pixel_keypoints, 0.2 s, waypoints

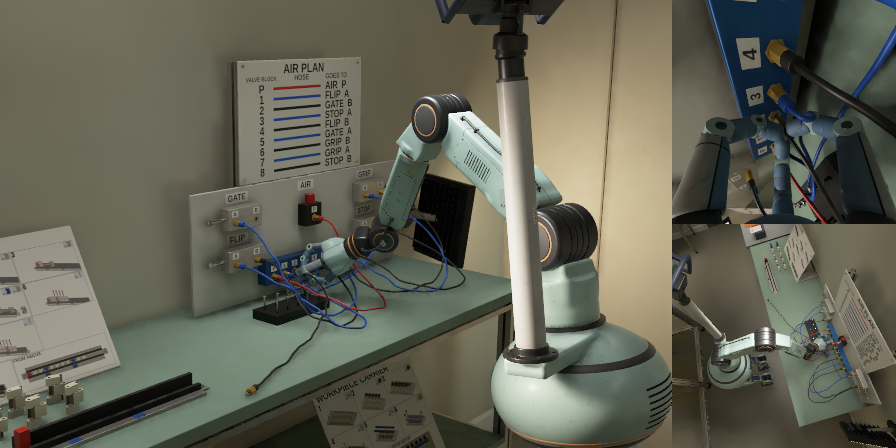R -88 122 2243, -82 40 41, 16 85 -51, 7, tips 0 -9 129, 11 5 132, -12 4 133. Base. Camera 659, 1 -98 -21

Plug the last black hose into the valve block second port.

R502542501462565500464575502t500503498i485493490m514495490
